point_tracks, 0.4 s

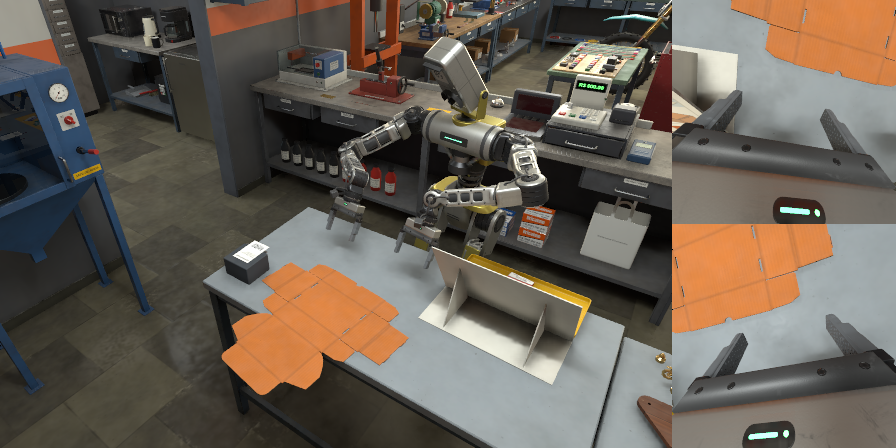R 16 30 1670, -32 93 16, -70 -34 62, 110. L 253 110 1513, -31 92 26, -71 -40 58, 110. Base. Camera 1883, -3 -83 -56
0: (349.9, 200.4, 1.652)
1: (352.1, 237.5, 1.630)
2: (327.1, 225.0, 1.711)
10: (423.5, 223.0, 1.482)
11: (395.4, 247.5, 1.551)
12: (426.8, 264.8, 1.475)
base: (0.000, 0.000, 0.000)

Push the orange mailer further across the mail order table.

0: (337.4, 218.9, 1.628)
1: (338.4, 256.3, 1.593)
2: (313.1, 243.9, 1.675)
10: (410.0, 241.9, 1.452)
11: (378.9, 265.5, 1.509)
12: (410.5, 284.9, 1.437)
